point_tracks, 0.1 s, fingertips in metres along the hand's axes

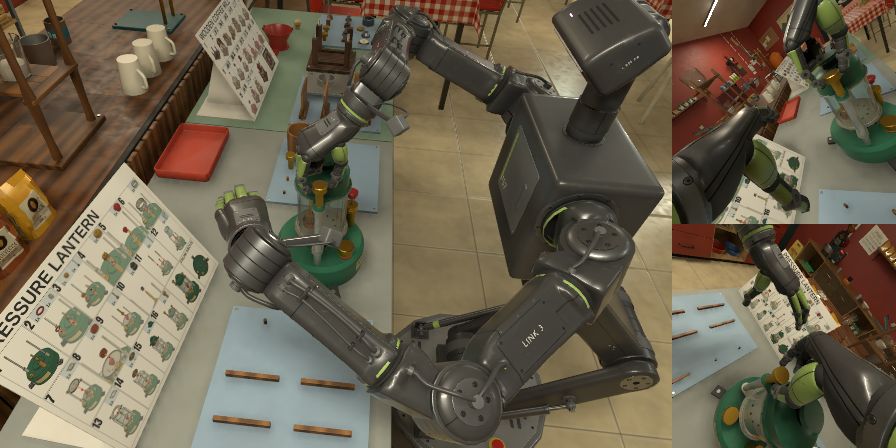R -30 -69 820, -7 70 71, -94 20 -29, 19, tips 14 23 124, 17 68 125, 6 45 69, -10 42 62, -22 41 56. L -135 23 766, -15 39 91, 26 90 -35, 96, tips 15 24 116, 21 -118 117, 4 -118 118, -12 -119 114, -28 -114 95. Base. Camera 808, 5 -71 -71
0: (321.6, 128.2, 0.734)
1: (328.4, 182.8, 0.825)
2: (307.9, 186.6, 0.814)
3 thumb: (0.014, 0.023, 0.124)
4 index: (0.017, 0.068, 0.125)
5 middle: (0.006, 0.045, 0.069)
6 ring: (-0.010, 0.042, 0.062)
7 little: (-0.022, 0.041, 0.056)
10: (253.1, 206.1, 0.657)
11: (261.6, 268.8, 0.745)
12: (247.6, 206.0, 0.786)
13 thumb: (0.015, 0.024, 0.116)
14 index: (0.021, -0.118, 0.117)
15 middle: (0.004, -0.118, 0.118)
16 ring: (-0.012, -0.119, 0.114)
17 little: (-0.028, -0.114, 0.095)
base: (0.000, 0.000, 0.000)

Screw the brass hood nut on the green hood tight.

0: (321.4, 128.1, 0.735)
1: (326.1, 183.1, 0.825)
2: (310.0, 186.0, 0.816)
3 thumb: (-0.002, 0.029, 0.124)
4 index: (0.032, 0.062, 0.125)
7 little: (-0.021, 0.041, 0.055)
10: (253.1, 205.7, 0.657)
11: (261.5, 268.6, 0.746)
12: (247.5, 205.8, 0.786)
13 thumb: (0.016, 0.024, 0.116)
14 index: (0.021, -0.118, 0.116)
17 little: (-0.028, -0.116, 0.093)
